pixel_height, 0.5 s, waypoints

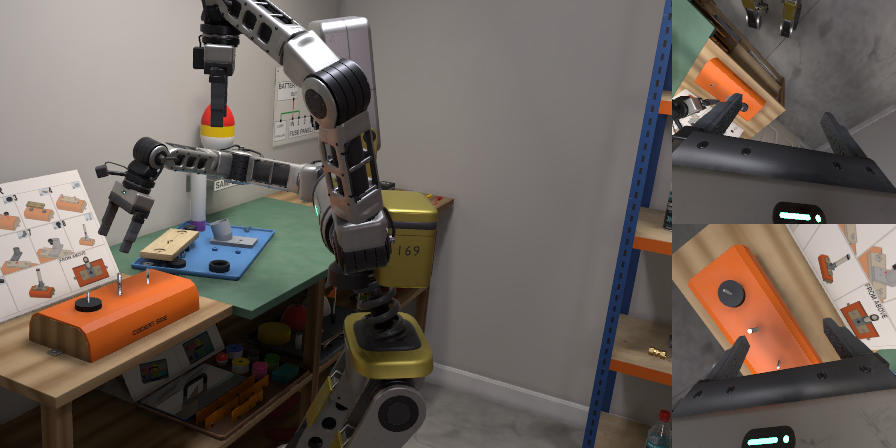R -461 515 1554, -34 92 -20, -64 -7 76, 104. L -192 182 1270, 0 100 0, 10 0 -100, 110. Base. Camera 696, 2 28 96, 100 -7 0

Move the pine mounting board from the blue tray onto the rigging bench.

R137224157518457486500 B500500500
